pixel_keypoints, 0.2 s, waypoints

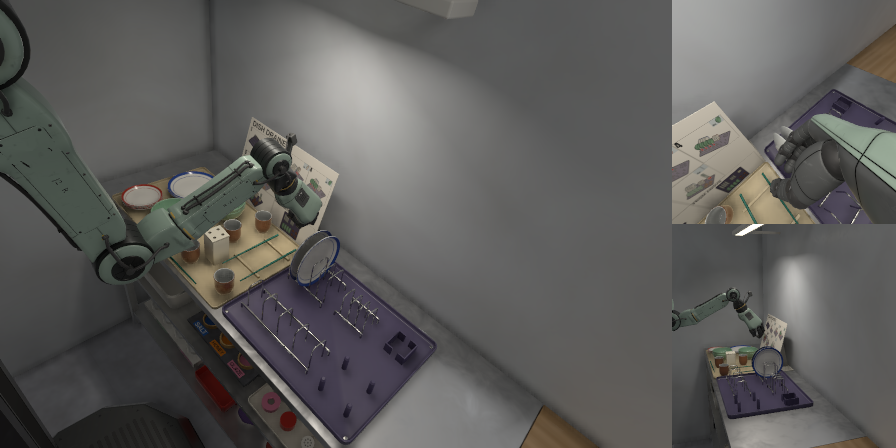R -112 -42 1087, -36 19 91, 80 56 20, 19, tips 19 37 149, 30 75 150, 8 75 150, -13 48 80. Base. Camera 1729, 16 -76 -63

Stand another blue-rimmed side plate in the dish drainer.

R457437514436454509452465512t500499500i500502500m500502500r500500500 B500500500
